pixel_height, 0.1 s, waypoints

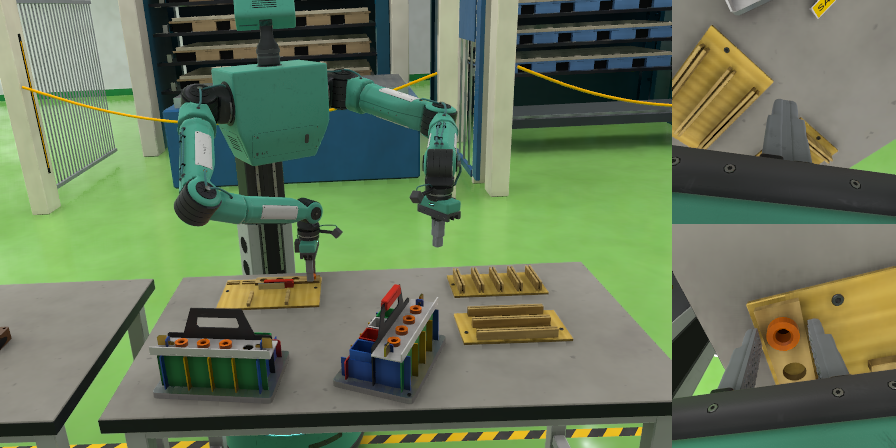R -117 783 1700, -1 100 0, -8 -1 -100, 43. L 234 585 1431, -2 100 -1, -55 -1 83, 0. Base. Camera 815, -2 34 94, 100 5 0

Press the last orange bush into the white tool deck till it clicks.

R311273032500501500500 L436241231 B500500501
